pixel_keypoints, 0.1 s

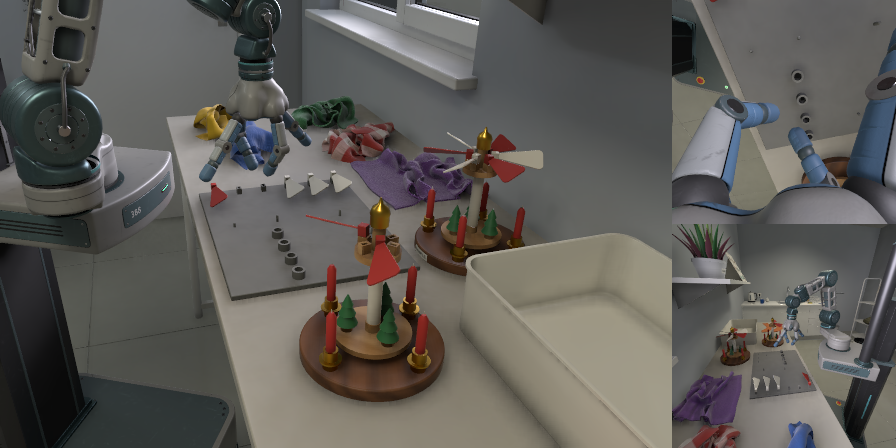R -139 -110 1072, -1 89 45, 77 30 -57, 22, tips 0 -20 157, 124 0 139, 0 20 157, -124 0 138. Base. Camera 563, 3 -89 -45

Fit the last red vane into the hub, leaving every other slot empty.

R408316552401405547422411553t500500500i500500500m500500500r500500500 B500500500
